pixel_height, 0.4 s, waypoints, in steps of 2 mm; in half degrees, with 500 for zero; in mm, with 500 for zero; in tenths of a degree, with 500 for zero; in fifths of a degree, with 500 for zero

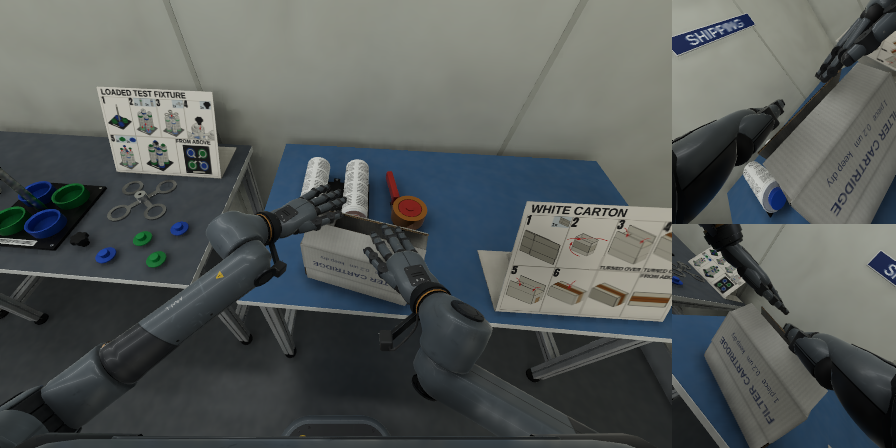R 113 539 283, -6 94 33, -20 -34 92, 27, tips 58 103 74, 33 140 101, 6 153 102, -21 141 101. L -47 539 407, 28 92 28, -62 40 -68, 26, tips 58 -103 74, 33 -141 99, 6 -150 106, -22 -144 97. Base. Head 0 52. Camera 1517, 0 78 62, 100 0 0

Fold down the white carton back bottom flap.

R387284471502501501501t500500500i500504495m500500500r500503496 L316240469501500501501i500497496m500497496r500499499 B500500500 E500501
